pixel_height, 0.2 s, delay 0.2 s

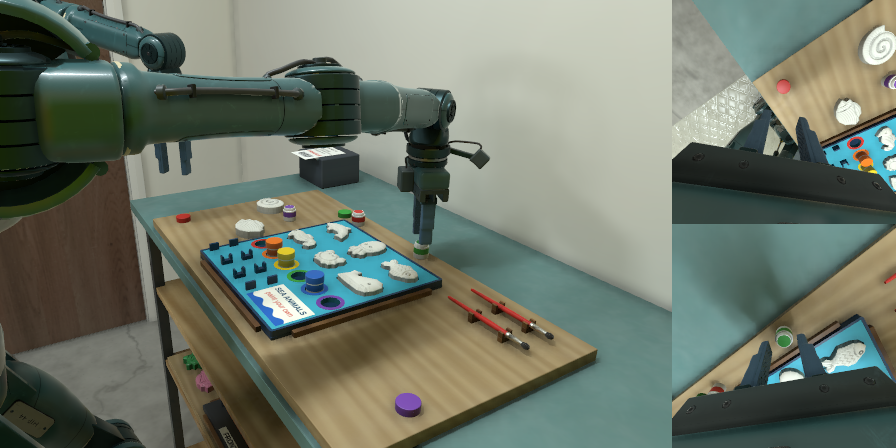R 150 366 870, 0 100 0, 10 0 -100, 36. L -301 295 1009, 0 100 0, 97 0 -24, 35. Base. Camera 431, 0 38 93, 100 -1 0

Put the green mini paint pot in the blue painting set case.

R421243042 L174166135 B500500500
